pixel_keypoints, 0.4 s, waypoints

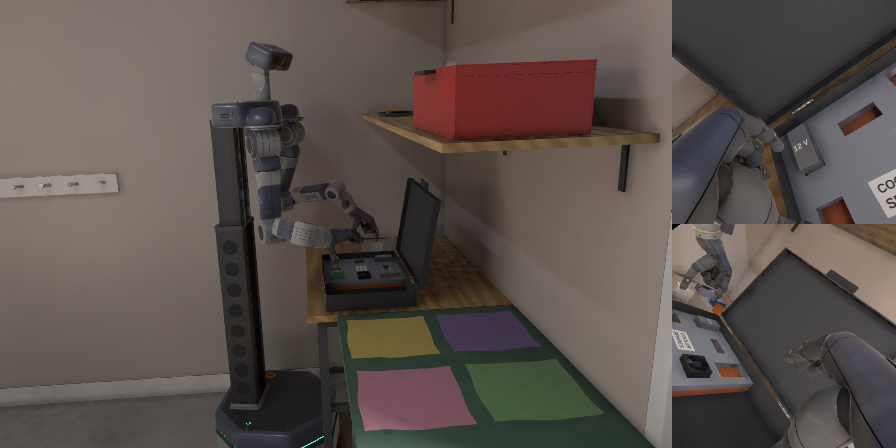R 32 96 1724, 38 71 60, 53 -69 49, 96, tips 15 -12 123, 21 106 124, 4 106 125, -13 107 122, -28 104 102. L 120 61 2124, 4 97 24, -99 7 -9, 50, tips 15 -2 124, 15 -91 125, 6 -44 74, -10 -40 66, -21 -39 59. Base. Camera 721, -4 -97 -25

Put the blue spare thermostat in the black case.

R495504500499561500517523500 L535465566530506565543504566t500500500i500500500m500500500r500500500l500500500 B500500500
